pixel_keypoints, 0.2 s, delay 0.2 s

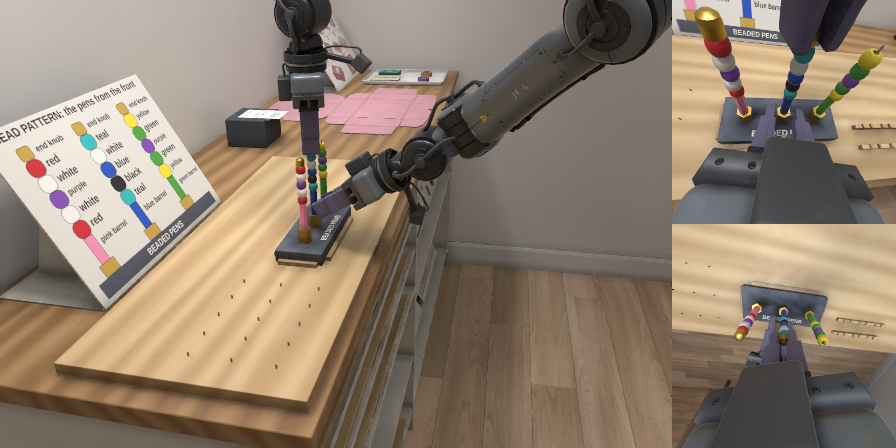R -42 -130 1024, 4 91 42, -6 -42 91, 12. L -17 -33 1058, -75 36 55, 41 -40 82, 26. Base. Camera 502, -4 -91 -42

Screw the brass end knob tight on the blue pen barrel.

R471274501473386505476380497 L533422514482458509473473509 B500500500
